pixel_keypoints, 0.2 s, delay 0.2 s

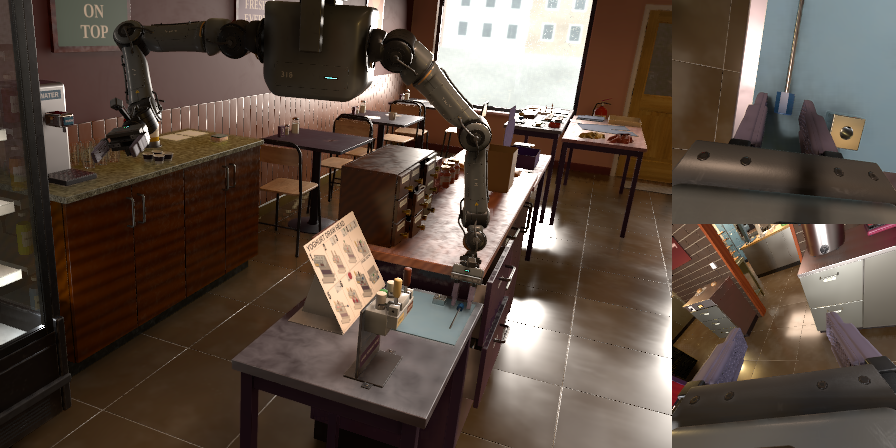R -562 -180 1552, -8 53 -84, -98 12 16, 94. L 402 257 1961, -22 97 -8, -92 -18 35, 39. Base. Camera 860, 6 -95 -32

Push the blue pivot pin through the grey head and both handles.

R296365500 L631563500620617497626619504 B500500500
